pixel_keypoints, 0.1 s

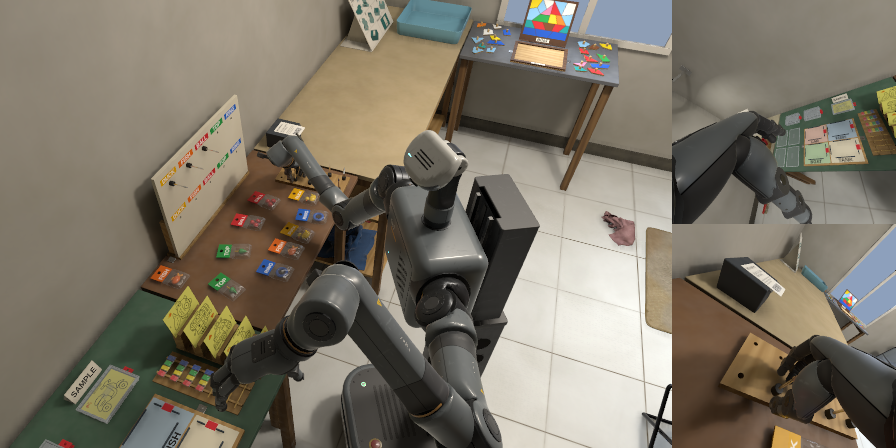R -163 -191 1971, 1 66 75, 48 -66 58, 30, tips 16 24 124, 26 72 124, 6 69 124, -14 68 121. L -120 248 795, -1 70 71, 99 -10 11, 96, tips 17 13 122, 29 -106 123, 6 -107 125, -18 -107 121. Base. Camera 2098, 1 -70 -71

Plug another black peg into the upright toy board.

R456394502456432504460424500t500504500i500497500m500495500r501494500 L416670500 B500500500
